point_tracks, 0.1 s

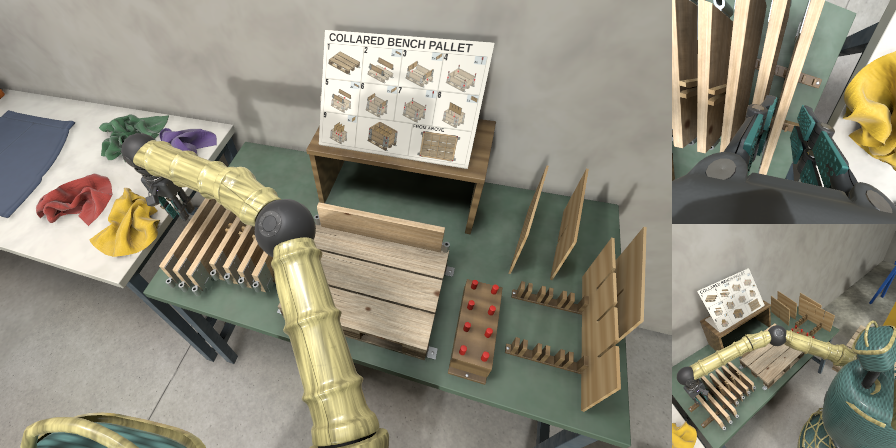R -453 -42 1190, 12 59 80, -94 -20 29, 31. Base. Camera 1062, -11 -60 -79
0: (160.6, 180.6, 1.094)
1: (186.6, 210.2, 1.183)
2: (172.2, 206.9, 1.197)
base: (0.000, 0.000, 0.000)

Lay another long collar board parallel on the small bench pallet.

0: (166.0, 191.0, 1.124)
1: (190.9, 219.1, 1.212)
2: (176.7, 215.7, 1.227)
